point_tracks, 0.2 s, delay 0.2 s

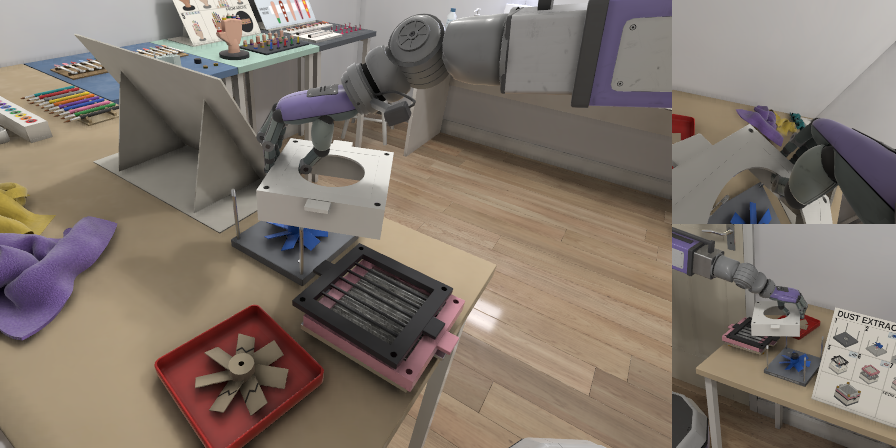R -71 -78 576, -34 76 55, -94 -30 -17, 16, tips 16 36 120, 21 68 122, 1 64 122, -12 65 118, -28 68 108. Base. Camera 1216, 5 -81 -58
0: (311.1, 86.1, 0.510)
1: (296.6, 171.3, 0.579)
2: (272.1, 163.2, 0.573)
3: (0.016, 0.036, 0.120)
4: (0.021, 0.068, 0.122)
5: (0.001, 0.064, 0.122)
6: (-0.012, 0.065, 0.118)
7: (-0.028, 0.068, 0.108)
base: (0.000, 0.000, 0.000)

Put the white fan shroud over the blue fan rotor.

0: (304.6, 82.3, 0.519)
1: (286.8, 167.7, 0.581)
2: (272.5, 164.6, 0.574)
3: (0.015, 0.059, 0.111)
4: (0.021, 0.059, 0.120)
5: (0.005, 0.045, 0.113)
6: (-0.012, 0.062, 0.118)
7: (-0.028, 0.069, 0.108)
